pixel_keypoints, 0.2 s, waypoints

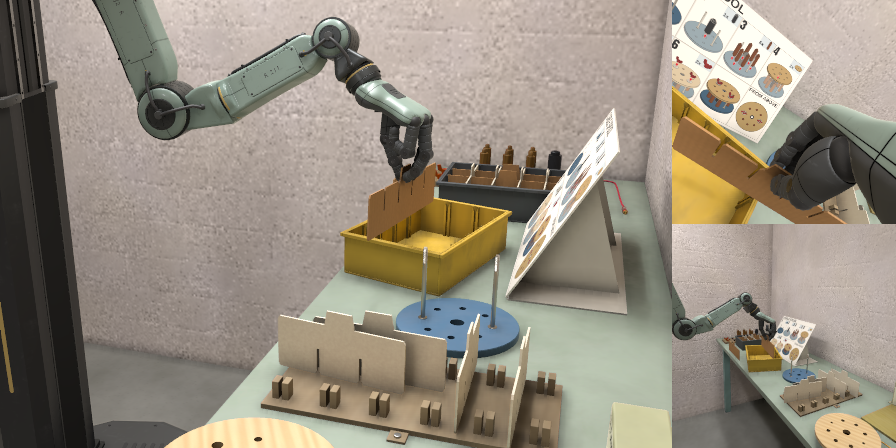R 125 -94 1341, 4 97 25, 86 9 -49, 0, tips 19 45 148, 31 63 150, 8 63 150, -13 51 68. Base. Camera 541, 0 -95 -31

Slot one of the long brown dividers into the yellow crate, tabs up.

R586313528581411527591413526t501507498i499497499m500497499r500500500 B500500500
